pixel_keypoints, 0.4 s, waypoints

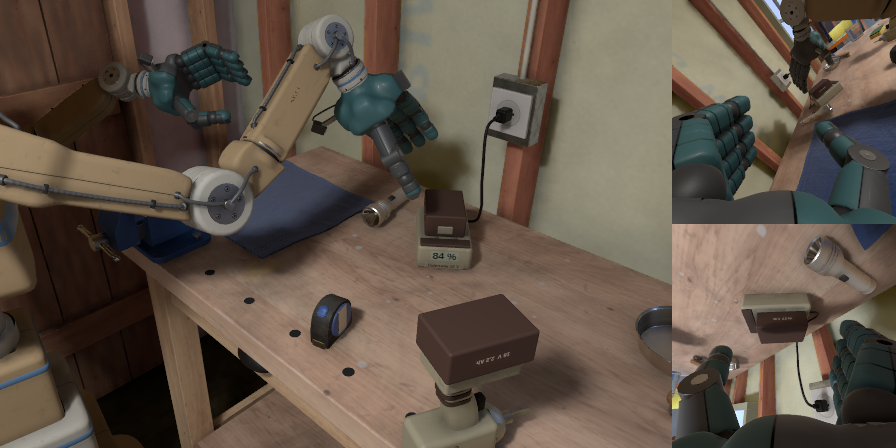R 136 -116 1081, 58 71 41, 10 -56 82, 154, tips 0 -92 180, 43 89 184, 14 89 184, -14 89 184, -43 89 184. L -235 -288 1274, 96 13 -24, -21 93 -31, 93, tips 0 61 181, 43 -57 184, 14 -57 184, -14 -57 184, -43 -57 184. Camera 621, -1 -87 -50

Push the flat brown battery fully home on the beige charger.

done
